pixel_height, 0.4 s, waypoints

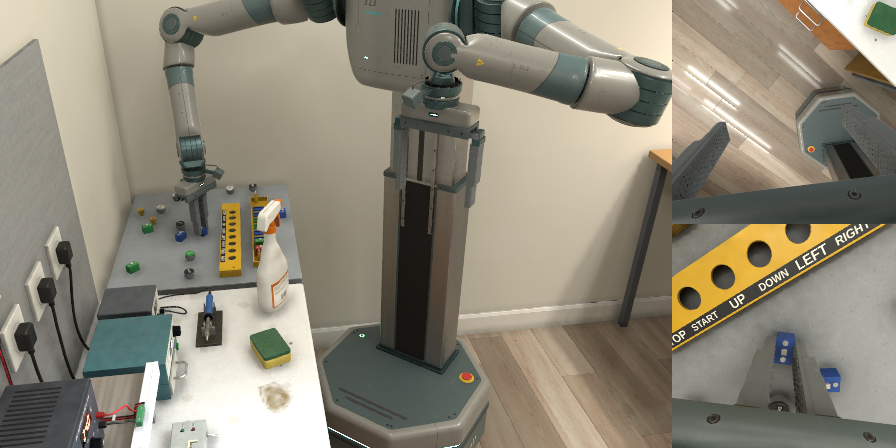R -418 927 1690, 0 100 0, -50 0 -86, 19. L 175 505 1057, 0 100 0, -83 0 55, 128. Base. Camera 948, -1 48 88, 100 1 0

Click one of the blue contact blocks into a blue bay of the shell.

R200223036500500500481 L433189443500500500500
